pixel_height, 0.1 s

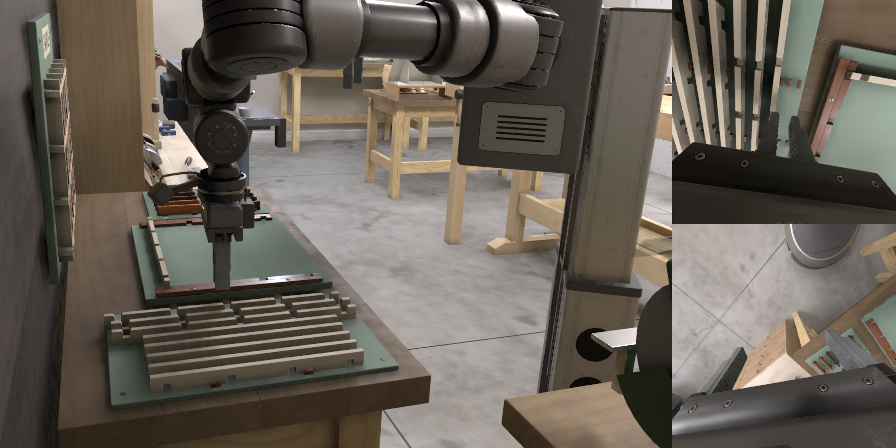R 46 173 1638, 0 100 0, -21 0 -98, 110. L -150 385 940, 0 100 0, -26 0 97, 15. Camera 437, 1 30 95, 100 -4 0

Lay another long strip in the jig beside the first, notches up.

R352080264500500500500 L226287042500493500500
